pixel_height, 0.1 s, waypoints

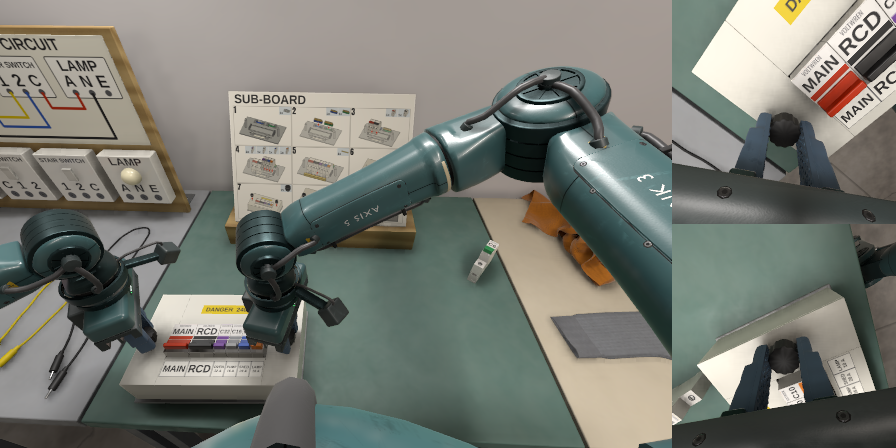R -77 453 229, 0 100 0, -23 0 -97, 25. L -299 451 229, 0 100 0, 48 0 -88, 25. Base. Head -7 43. Camera 540, 0 68 73, 100 0 0

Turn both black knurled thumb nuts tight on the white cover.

R286336087500544500475 L144334089500545500475 B500500500 E500500
